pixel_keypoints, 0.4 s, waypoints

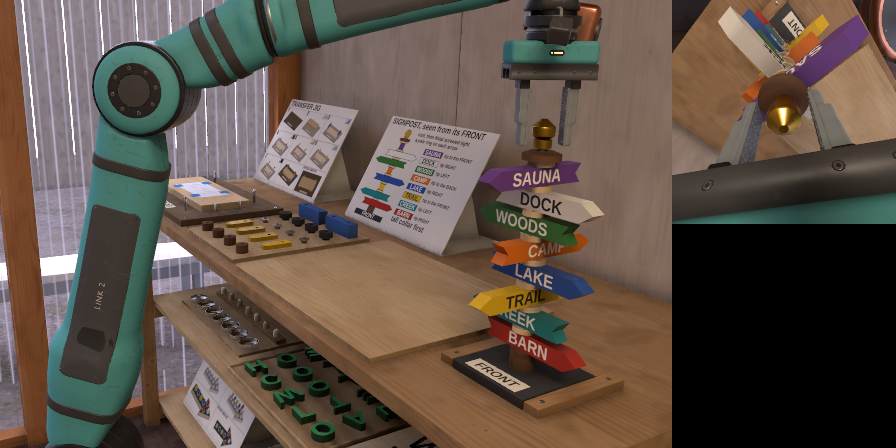R 272 -115 917, -1 97 25, -100 0 -4, 46. Camera 1288, 1 -97 -26

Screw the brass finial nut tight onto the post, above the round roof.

R713226500713363526696371473
